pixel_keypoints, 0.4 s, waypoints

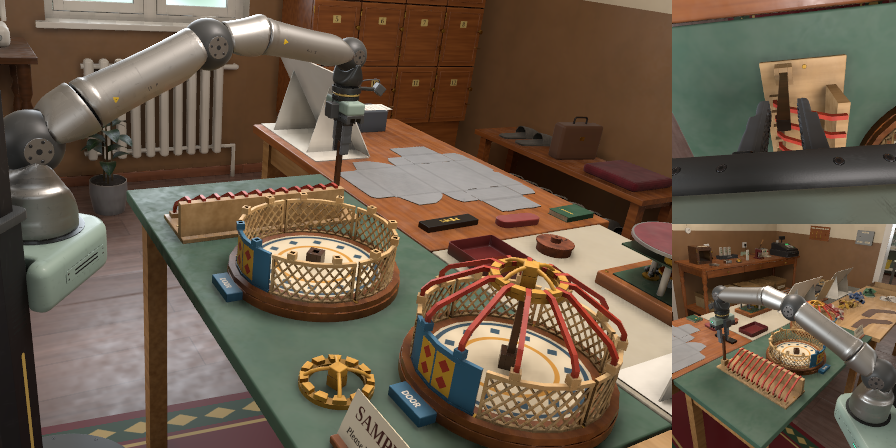R 11 -186 1606, -10 91 39, 48 39 -79, 26. Base. Camera 596, 10 -91 -39

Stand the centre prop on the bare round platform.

R508323504498391504507399504 B500500500
